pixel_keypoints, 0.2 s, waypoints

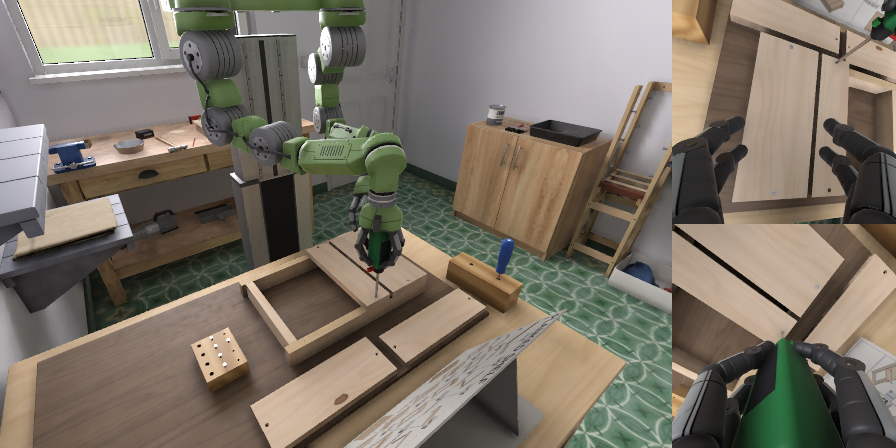R 103 82 823, 2 87 50, 95 14 -28, 19, tips 20 -17 144, 18 18 145, -18 16 145, -18 -17 145. L 107 4 1041, 8 100 4, -73 8 -68, 87, tips 19 51 146, 18 -51 147, -18 -51 147, -18 51 147. Base. Camera 700, -1 -86 -52

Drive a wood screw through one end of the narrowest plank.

R542494514536557511545560516t498536476i500447458m500449458r500552458 L532442499521504496546499502t500500500i500500500m500500500r500500500 B500500500
